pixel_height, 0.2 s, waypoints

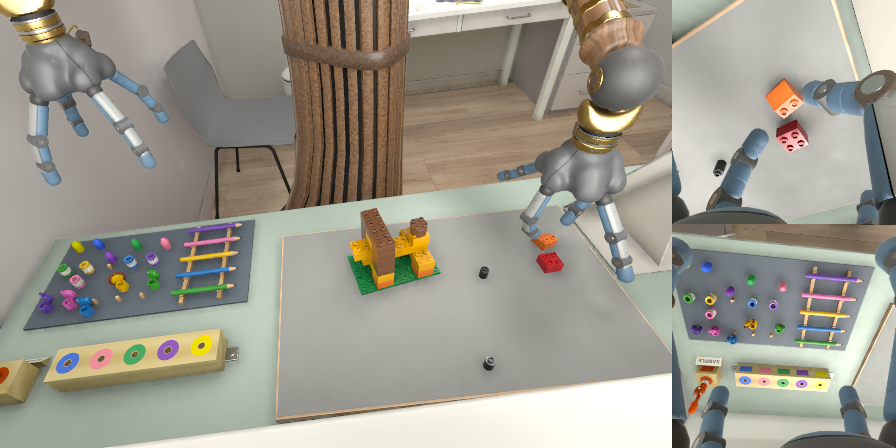R -438 326 566, 0 100 0, 83 0 -56, 195, tips 0 -110 179, 109 0 179, 0 109 179, -109 0 179. L 370 524 486, -1 100 1, 93 0 37, 54, tips 0 37 179, 145 0 159, 0 -37 179, -146 0 158. Base. Camera 595, -6 71 70, 100 9 0

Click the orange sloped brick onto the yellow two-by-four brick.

R110142269500500500500 L548230052500500500491t500496500i501500499m500505500r501500501 B500500500
